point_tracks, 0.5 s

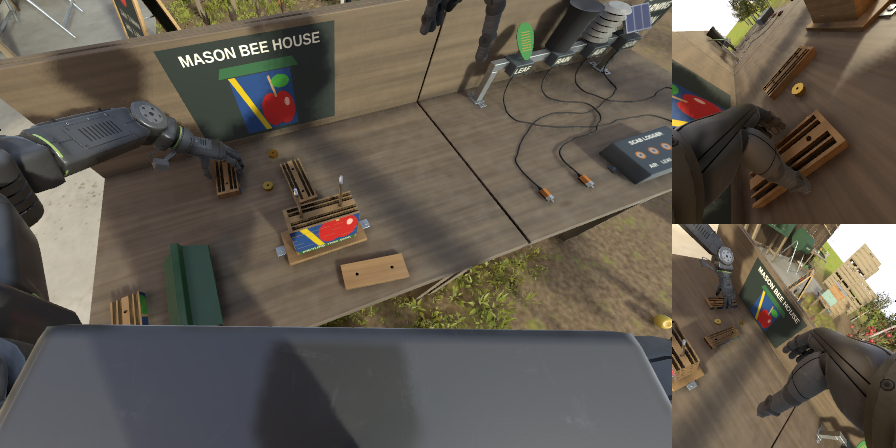R 152 -241 317, 0 47 88, -64 -68 37, 74, tips 13 -4 105, 17 83 105, 3 82 105, -11 82 102, -23 80 90. L -309 -143 684, 0 47 88, -96 26 -14, 74, tips 12 4 105, 18 -82 106, 3 -83 106, -11 -83 102, -23 -80 90. Base. Camera 566, 0 -47 -88
0: (512.6, -124.7, 0.211)
1: (484.7, 51.1, 0.299)
2: (425.3, 21.8, 0.334)
3: (0.013, -0.004, 0.105)
4: (0.017, 0.083, 0.105)
5: (0.003, 0.082, 0.105)
6: (-0.011, 0.082, 0.102)
7: (-0.023, 0.080, 0.090)
10: (203.1, 137.9, 0.578)
11: (206.2, 175.5, 0.677)
12: (240.5, 167.8, 0.690)
13: (0.012, 0.004, 0.105)
14: (0.018, -0.082, 0.106)
15: (0.003, -0.083, 0.106)
16: (-0.011, -0.083, 0.102)
17: (-0.023, -0.080, 0.090)
base: (0.000, 0.000, 0.000)

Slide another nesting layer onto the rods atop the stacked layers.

0: (512.7, -124.6, 0.211)
1: (484.9, 51.2, 0.299)
2: (425.1, 21.7, 0.334)
6: (-0.010, 0.083, 0.102)
7: (-0.023, 0.083, 0.088)
10: (206.9, 143.8, 0.594)
11: (213.9, 178.5, 0.695)
12: (238.3, 173.0, 0.705)
13: (0.013, -0.010, 0.104)
14: (0.018, -0.068, 0.105)
15: (0.003, -0.068, 0.105)
16: (-0.011, -0.070, 0.102)
17: (-0.023, -0.071, 0.092)
